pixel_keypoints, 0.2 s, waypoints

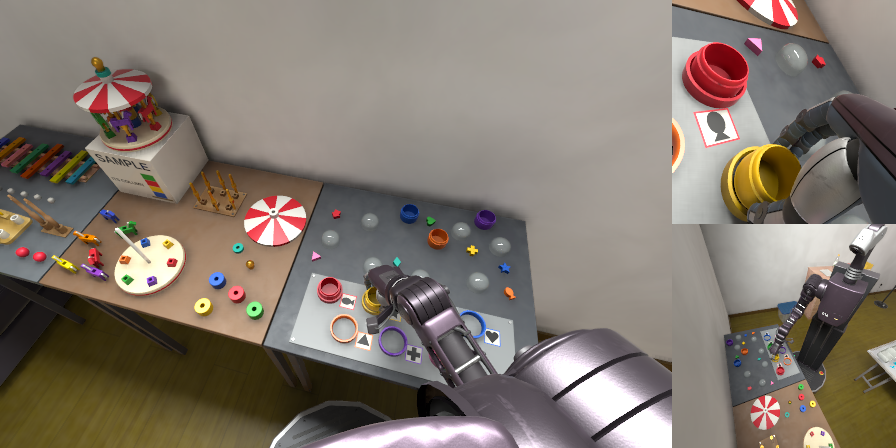R 87 153 677, 0 59 81, -35 -76 55, 41, tips 13 11 105, 20 65 105, 5 64 105, -9 36 47, -18 35 43. Base. Head -20 54. Camera 679, 0 -58 -81

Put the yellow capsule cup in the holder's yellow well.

R546569511544622516535594503t500512498i499495499m500494499r500500500l500500500 B500500500 E501500
